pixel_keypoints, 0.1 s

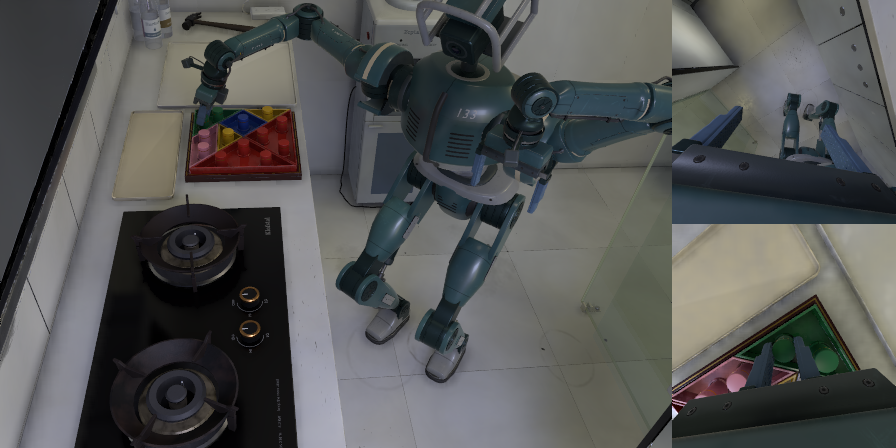R -372 -299 1734, -35 65 68, 23 -64 73, 29. L 319 -61 1177, -6 74 67, -78 -45 43, 110. Base. Camera 1021, 6 -74 -67

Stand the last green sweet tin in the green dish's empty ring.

R376290501363349498372332503 L682373500 B500500500
